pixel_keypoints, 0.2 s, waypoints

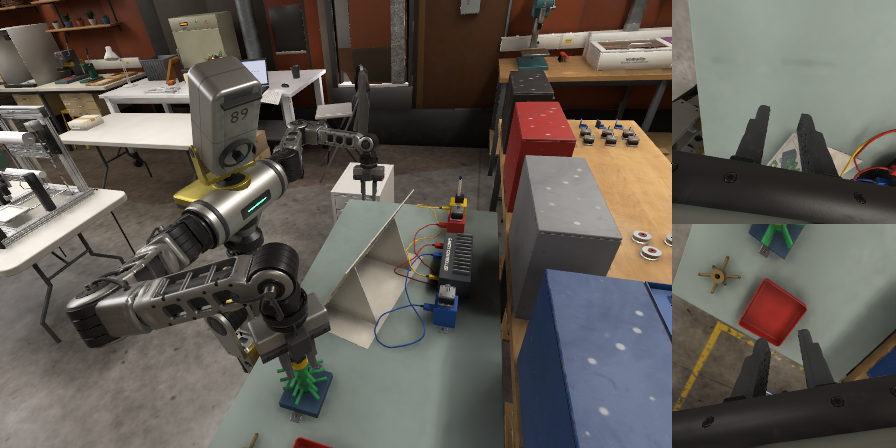R -59 233 593, 11 81 57, 88 -35 33, 30. L 127 -104 1382, 4 92 39, 95 9 -30, 29. Base. Camera 1719, -10 -81 -57

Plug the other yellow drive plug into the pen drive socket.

R450635500 L532409498538454501525453501 B500500500
